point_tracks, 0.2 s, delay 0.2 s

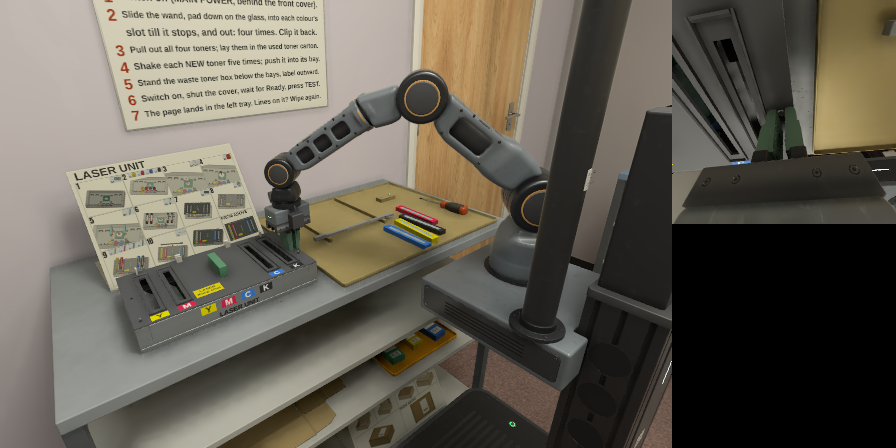R -113 48 947, 4 91 41, 78 -28 55, 8. Base. Camera 495, -4 -91 -40
0: (285.1, 197.1, 0.898)
1: (284.8, 244.3, 0.939)
2: (294.3, 240.8, 0.954)
base: (0.000, 0.000, 0.000)

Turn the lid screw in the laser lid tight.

0: (288.9, 195.1, 0.907)
1: (291.6, 244.1, 0.937)
2: (294.3, 236.4, 0.976)
